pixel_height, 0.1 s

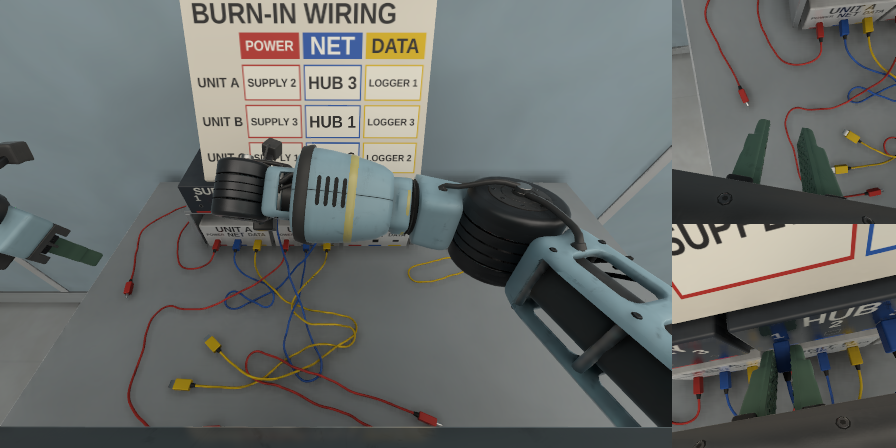R -117 400 397, 0 79 62, 100 -1 1, 14. L -383 343 250, 10 95 30, 94 0 -34, 28. Base. Head 0 48. Camera 546, 0 74 67, 100 0 0

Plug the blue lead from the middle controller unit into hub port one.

R277209145501500500515 L080253203 B500500500
